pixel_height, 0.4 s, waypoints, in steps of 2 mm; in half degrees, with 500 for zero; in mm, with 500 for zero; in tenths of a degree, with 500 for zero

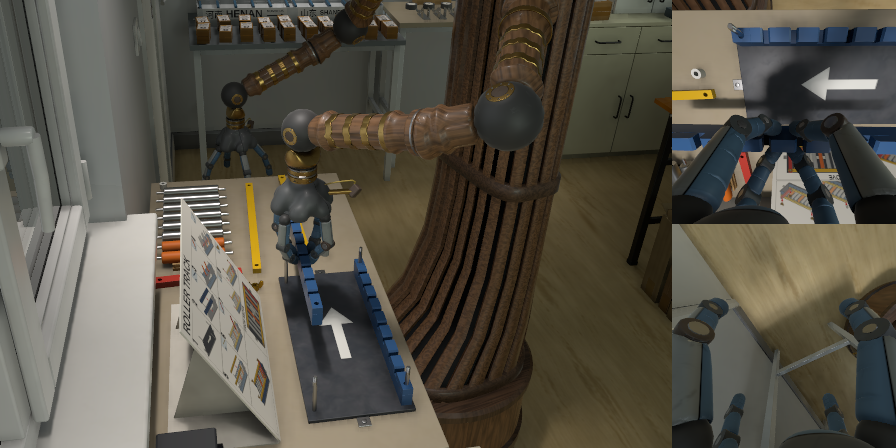R -286 1097 2116, 0 100 0, 44 0 -90, 195, tips 0 -110 179, 109 0 179, 0 109 179, -109 0 179. L -44 844 1284, 0 100 0, 82 0 -57, 23, tips 0 24 177, 21 3 177, -5 -19 177, -20 -4 177. Base. Camera 1753, 2 51 86, 100 -3 0

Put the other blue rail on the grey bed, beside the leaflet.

R237176328500500500500i500500500m500500500r500500500 L299275458500502501485t499489495i484487491m513514492r515514491 B500500500
